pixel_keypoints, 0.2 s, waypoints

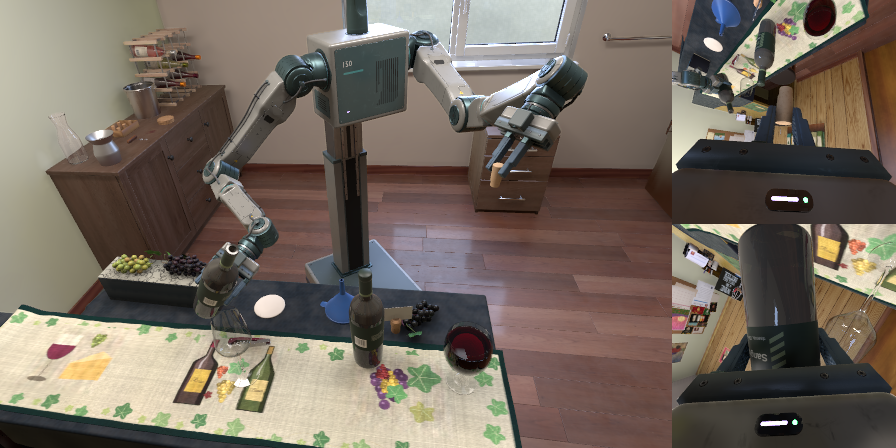R -317 172 1032, -54 71 -44, 80 60 -1, 83. L 334 -115 818, -55 83 13, 53 47 -71, 21. Camera 923, -7 -81 -59

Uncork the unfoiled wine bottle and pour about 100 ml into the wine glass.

R384571507335591514356632525 L697340501664417510656411492
